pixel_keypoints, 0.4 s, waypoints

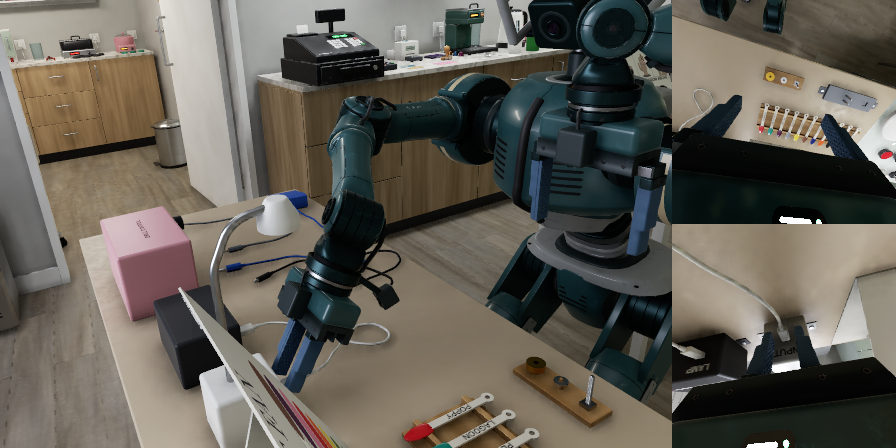R -60 186 672, -39 91 12, 49 31 -81, 29. L 277 0 601, 6 92 39, 54 30 -79, 110. Base. Camera 484, -6 -92 -39

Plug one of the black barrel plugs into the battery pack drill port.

R499563503455677503471707503 L760339500 B500500500
